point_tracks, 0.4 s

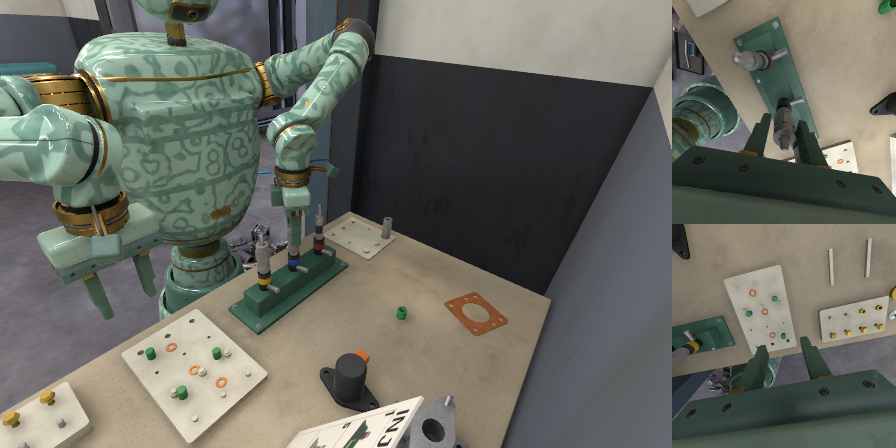R -285 101 448, -6 85 52, -63 38 -68, 45. L -90 21 704, -5 85 52, 27 51 -81, 36. Base. Camera 543, 6 -85 -52
0: (98.6, 221.8, 0.385)
1: (150.7, 284.4, 0.470)
2: (100.3, 309.7, 0.426)
10: (292.2, 181.3, 0.642)
11: (295.3, 239.7, 0.681)
12: (291.0, 225.8, 0.727)
base: (0.000, 0.000, 0.000)

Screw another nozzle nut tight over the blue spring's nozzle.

0: (98.5, 221.9, 0.385)
1: (150.6, 284.5, 0.470)
2: (100.1, 309.7, 0.426)
10: (292.3, 181.2, 0.641)
11: (294.6, 237.6, 0.687)
12: (291.8, 227.6, 0.720)
